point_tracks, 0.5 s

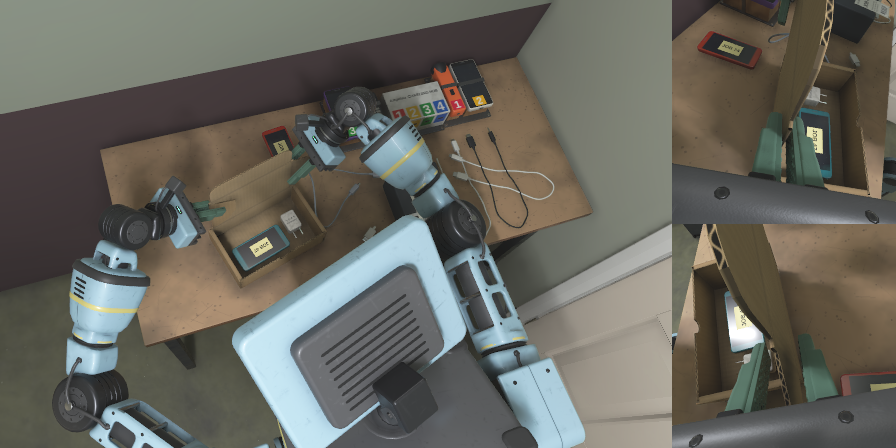R -98 -109 1275, -66 58 48, -52 -81 26, 26. L -241 -31 1214, 62 -17 77, 53 81 -25, 6. Base. Camera 1302, 12 -35 -93
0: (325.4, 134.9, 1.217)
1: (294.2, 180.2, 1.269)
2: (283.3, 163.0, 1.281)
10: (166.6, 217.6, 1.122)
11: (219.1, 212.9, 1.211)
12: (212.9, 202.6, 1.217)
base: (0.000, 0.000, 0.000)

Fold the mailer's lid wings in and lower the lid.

0: (331.0, 132.0, 1.217)
1: (301.0, 177.2, 1.273)
2: (290.1, 160.0, 1.285)
10: (166.9, 217.4, 1.123)
11: (218.6, 211.7, 1.212)
12: (213.8, 203.7, 1.217)
base: (0.000, 0.000, 0.001)
